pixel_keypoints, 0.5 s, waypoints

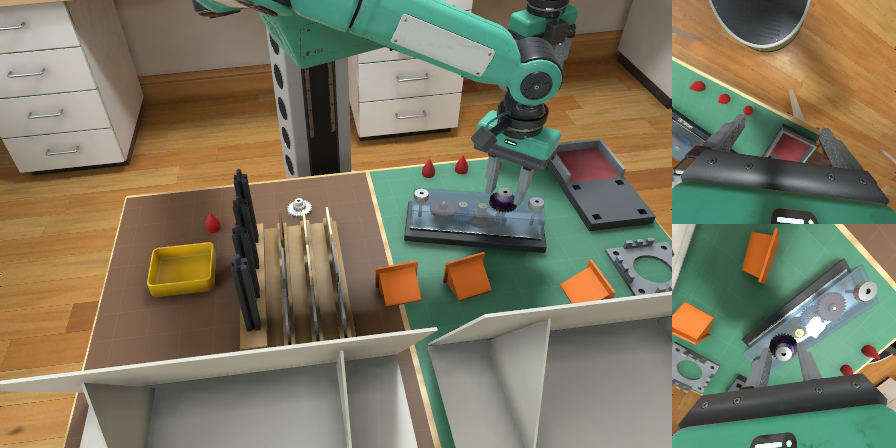R 271 -54 892, 4 73 68, -80 -39 46, 37. L 363 -277 1034, 4 73 68, 90 -32 29, 110. Camera 673, -5 -73 -68

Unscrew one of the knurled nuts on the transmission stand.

R681354499673452509662445490 L705181499720264499665290500
